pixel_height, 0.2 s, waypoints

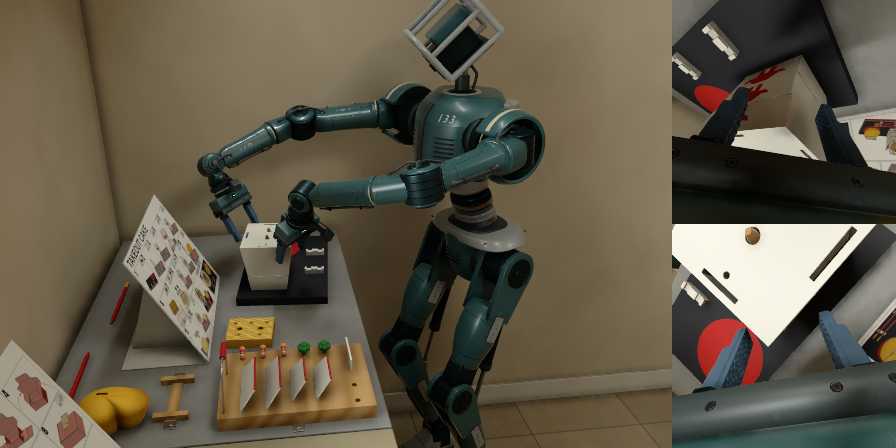R -263 697 1642, 44 88 -16, -59 15 -79, 68. L -131 697 1497, -22 88 41, -70 15 -70, 68. Base. Camera 836, -1 38 92, 100 2 0

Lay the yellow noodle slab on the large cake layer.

R245228146 L290248149500500500500 B500500500
